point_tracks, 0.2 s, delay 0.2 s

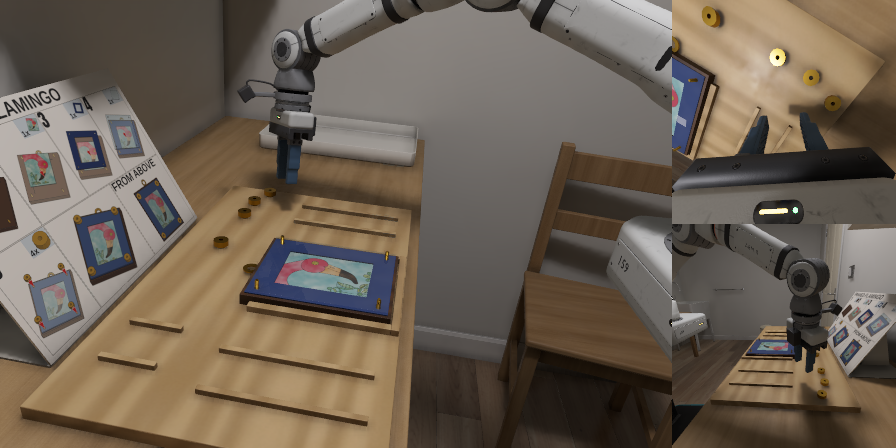R -93 -93 982, -10 96 26, -42 -28 86, 42. Camera 444, 8 -90 -44
0: (290.8, 109.6, 0.951)
1: (291.5, 177.2, 0.956)
2: (280.4, 170.8, 1.009)

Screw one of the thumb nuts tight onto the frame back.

0: (271.3, 114.3, 0.993)
1: (278.3, 178.0, 1.024)
2: (262.2, 168.3, 1.066)
